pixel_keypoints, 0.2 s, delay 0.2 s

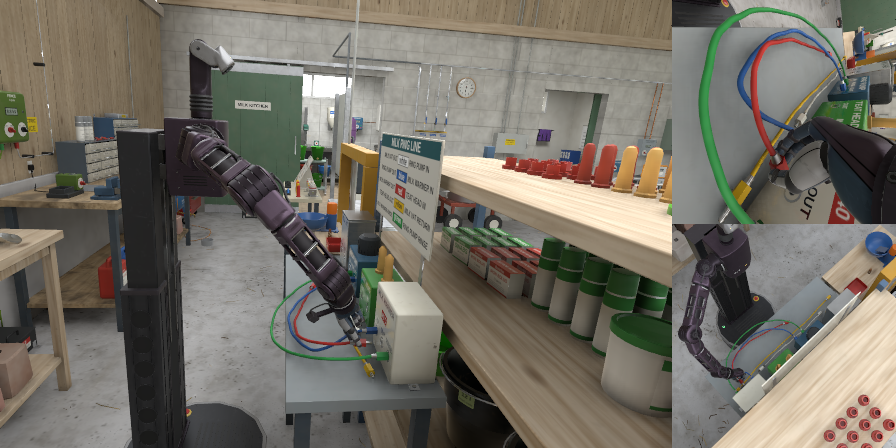R 52 290 994, 47 88 6, -14 1 99, 14, tips 13 26 104, 21 52 106, 5 52 105, -9 36 47, -18 35 43. Base. Camera 1431, 6 -97 -24

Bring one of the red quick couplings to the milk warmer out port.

R502611503525674510523672496t502518494i498490497m499492497r500500500l500500500 B500500500
